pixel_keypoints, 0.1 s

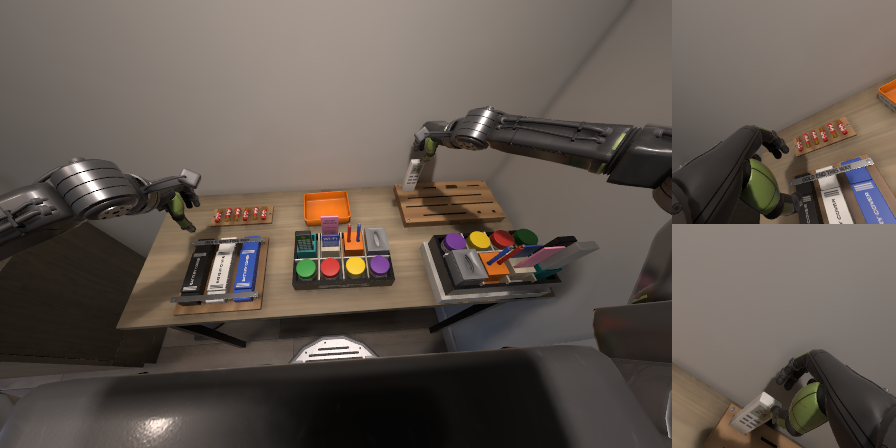R 254 -211 668, -3 38 93, -9 -92 37, 29, tips 14 25 124, 24 69 126, 6 69 125, -10 40 66, -22 39 60. L -335 -22 518, 0 56 83, 31 79 -53, 57, tips 15 -10 124, 24 -83 126, 7 -83 125, -10 -41 66, -22 -39 60. Base. Head -3 56. Camera 619, 0 -56 -83

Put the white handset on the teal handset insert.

R602346501585402503582385498t500500500i500500500r500500499l500500500 L322428500t500500500i500500500m500500500l500500500 B500500500 E500500
